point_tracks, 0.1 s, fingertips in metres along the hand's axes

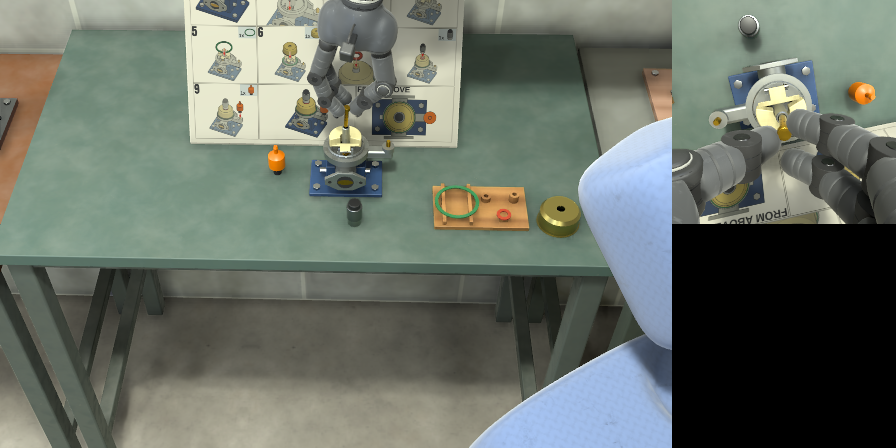R 19 -183 1376, -8 68 73, -96 -26 13, 1, tips 0 -14 177, 15 11 178, -15 9 177. Base. Camera 1070, -1 -66 -75
0: (355.8, 32.9, 1.288)
1: (354.5, 101.5, 1.374)
2: (340.8, 98.1, 1.377)
3 thumb: (0.000, -0.014, 0.177)
4 index: (0.015, 0.011, 0.178)
5 middle: (-0.015, 0.009, 0.177)
base: (0.000, 0.000, 0.000)

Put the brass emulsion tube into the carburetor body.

0: (355.2, 33.7, 1.290)
1: (353.6, 102.0, 1.377)
2: (340.7, 98.8, 1.379)
3 thumb: (0.000, -0.011, 0.176)
4 index: (0.015, 0.007, 0.176)
